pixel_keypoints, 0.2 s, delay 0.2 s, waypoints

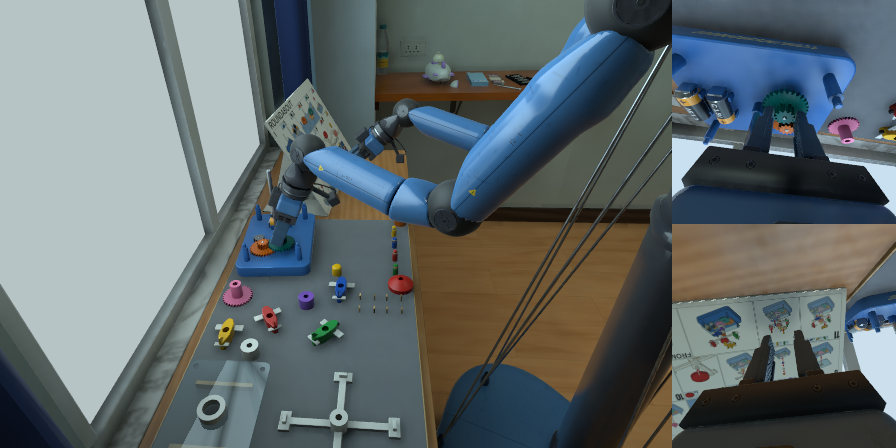R 28 -171 1221, -73 56 40, -3 56 -83, 30. L -132 26 981, -34 77 55, -9 55 -83, 31. Base. Camera 1502, -4 -83 -55

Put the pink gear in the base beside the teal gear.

R540370499 L454439475 B500500500
